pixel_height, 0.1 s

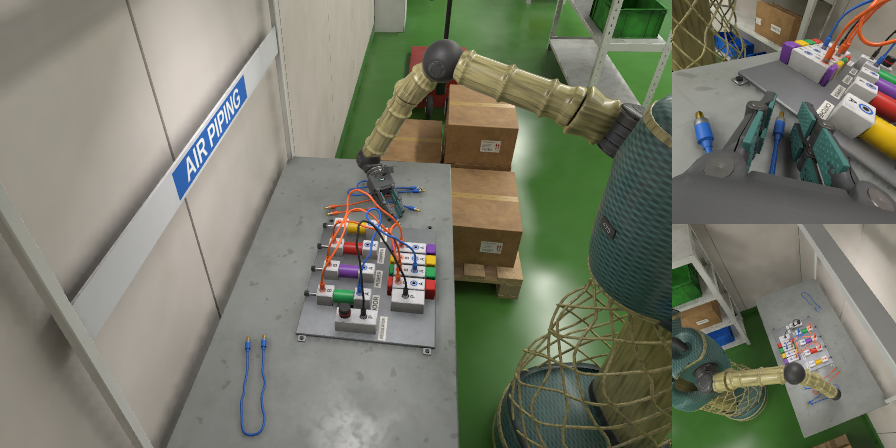R 154 1054 1316, 34 37 -87, -93 0 -37, 30. Base. Camera 1078, -3 64 77, 100 4 0

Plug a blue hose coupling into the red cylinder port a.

R393212018501501500470 B500500500
